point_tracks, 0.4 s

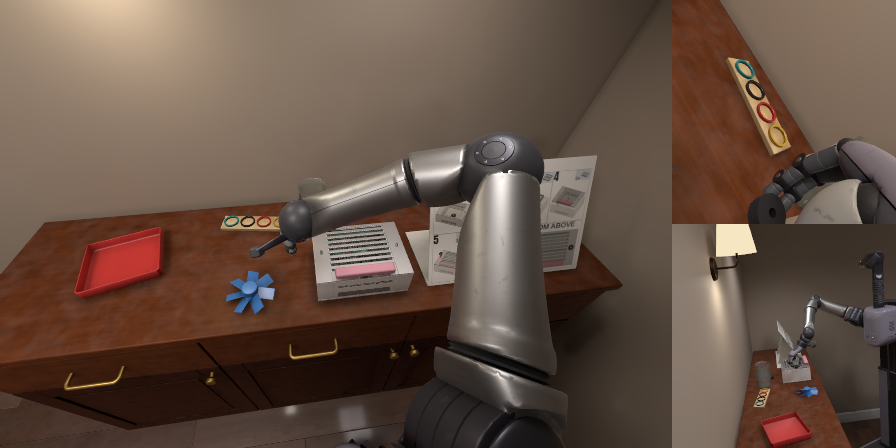R -106 52 656, 0 69 72, -34 -68 65, 19, tips 14 21 104, 20 53 105, 6 52 105, -9 36 47. Base. Head -33 46. Camera 1485, 0 -70 -72
0: (283.4, 208.1, 0.569)
1: (292.1, 251.1, 0.643)
2: (288.3, 239.1, 0.668)
3: (0.014, 0.021, 0.104)
4: (0.020, 0.053, 0.105)
5: (0.006, 0.052, 0.105)
6: (-0.009, 0.036, 0.047)
base: (0.000, 0.000, 0.000)
head: (-0.584, 0.798)

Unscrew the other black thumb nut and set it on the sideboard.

0: (285.6, 238.5, 0.639)
1: (292.6, 272.2, 0.717)
2: (290.1, 265.2, 0.732)
3: (0.014, 0.037, 0.100)
4: (0.019, 0.044, 0.102)
5: (0.005, 0.045, 0.102)
